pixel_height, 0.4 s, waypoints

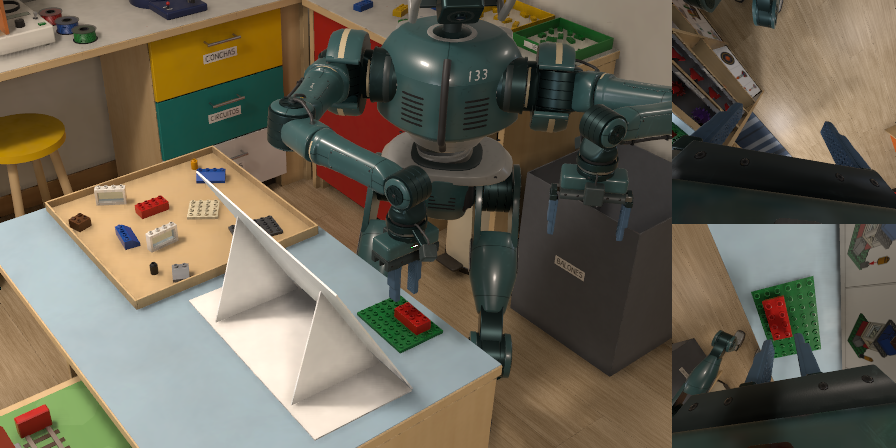R 115 1012 1312, 0 100 -1, -82 0 -57, 30. L 445 947 1403, 0 100 0, 98 0 -18, 110. Base. Camera 1079, 0 55 83, 100 0 0

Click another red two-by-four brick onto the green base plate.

R362258081501499500500 L584229132500500500500 B500500500
